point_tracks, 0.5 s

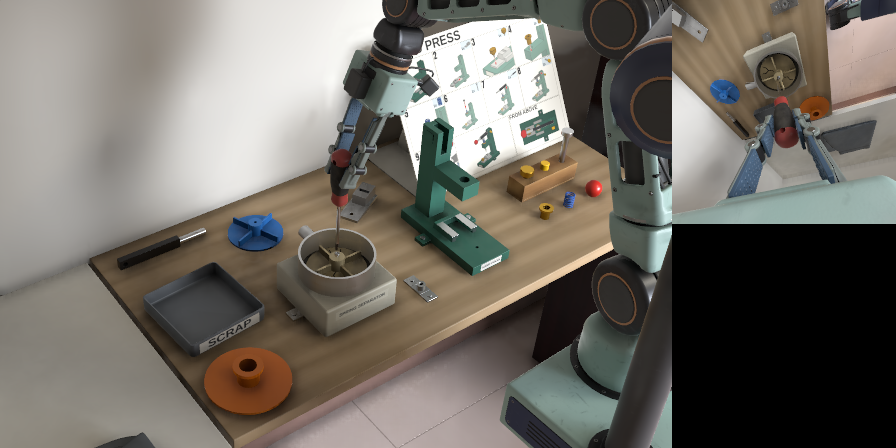R 12 -87 1540, -35 82 44, 52 57 -64, 32. Base. Camera 1949, 3 -78 -63
0: (370.9, 100.3, 1.486)
1: (334.1, 158.9, 1.556)
2: (351.5, 176.5, 1.523)
base: (0.000, 0.000, 0.000)

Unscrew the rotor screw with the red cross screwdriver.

0: (369.8, 114.7, 1.452)
1: (343.1, 163.9, 1.544)
2: (337.8, 171.2, 1.529)
